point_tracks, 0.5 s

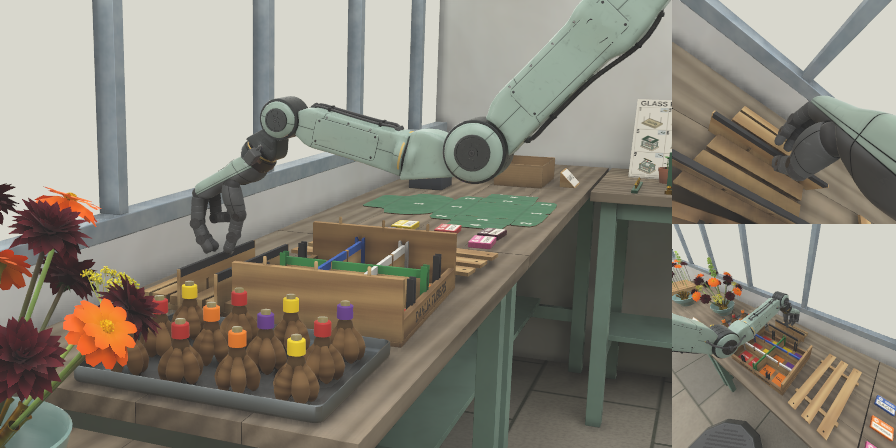R -210 35 1671, -1 98 19, -91 -9 40, 18, tips 19 37 149, 31 74 150, 9 74 150, -13 48 79. Base. Camera 467, 1 -98 -20
0: (217.6, 176.3, 1.648)
1: (227.5, 243.2, 1.664)
2: (209.5, 241.2, 1.679)
3: (0.019, 0.037, 0.149)
4: (0.031, 0.074, 0.150)
5: (0.009, 0.074, 0.150)
6: (-0.013, 0.048, 0.079)
base: (0.000, 0.000, 0.000)

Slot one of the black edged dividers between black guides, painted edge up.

0: (218.1, 188.8, 1.652)
1: (227.7, 255.4, 1.668)
2: (209.7, 253.1, 1.683)
3: (0.019, 0.038, 0.149)
6: (-0.013, 0.048, 0.080)
